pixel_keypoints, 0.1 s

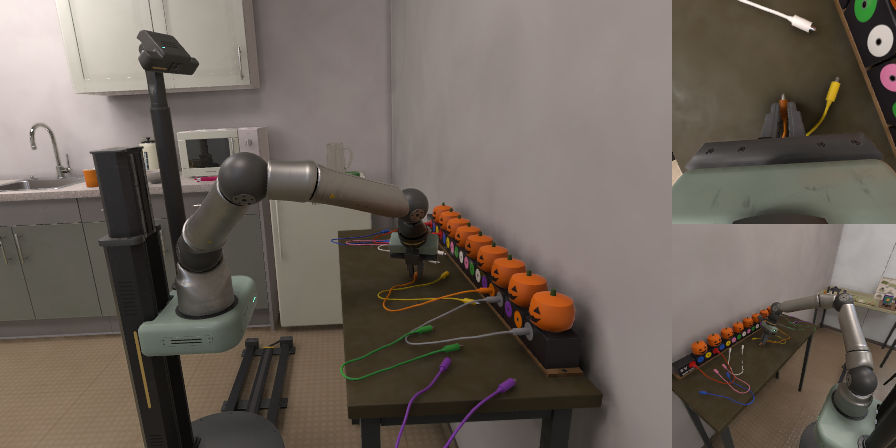R 205 125 1042, 18 74 65, 95 4 -31, 10. Base. Camera 418, -5 -96 -26

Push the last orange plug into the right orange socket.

R576521500574570498582572501 B500500500
